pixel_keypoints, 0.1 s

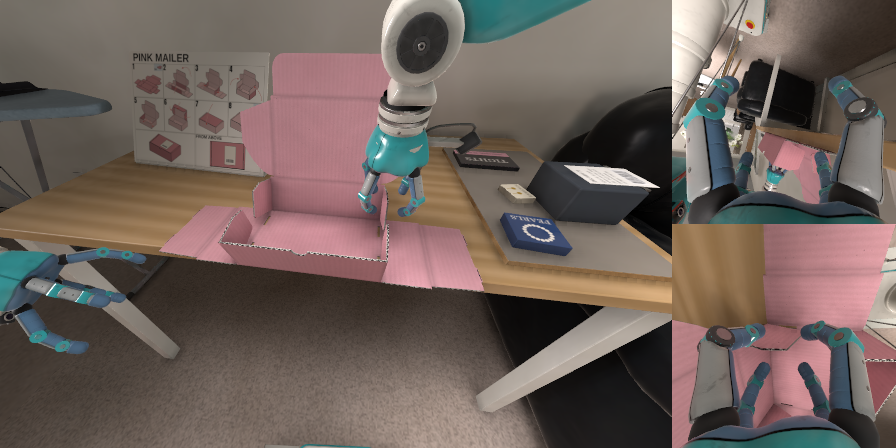R 87 -43 376, 5 63 78, -81 48 -34, 55, tips 0 -35 122, 33 0 123, 0 33 122, -33 0 122. L -349 116 346, 78 44 45, -58 23 78, 119, tips 0 66 123, 66 0 123, 0 -66 123, -66 0 123. Base. Head 2 40. Camera 1034, 0 -77 -64

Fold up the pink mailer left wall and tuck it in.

R560386570565461554532492553t500498500i504500501m500504501r496500501 L194595590306622546281601547t500500500i500500500m500499500r499500500 B500500500
